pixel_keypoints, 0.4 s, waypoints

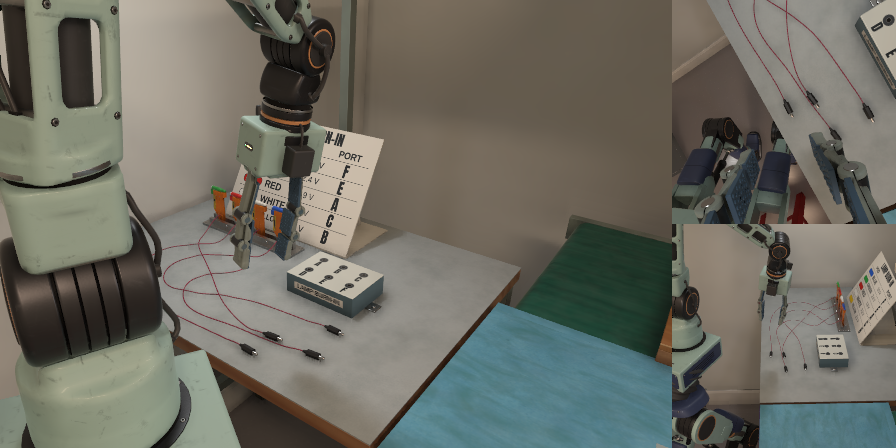R -100 33 754, -20 88 43, 76 -14 63, 56. Camera 554, 2 -90 -43

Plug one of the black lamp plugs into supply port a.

R382482605387607577415586562
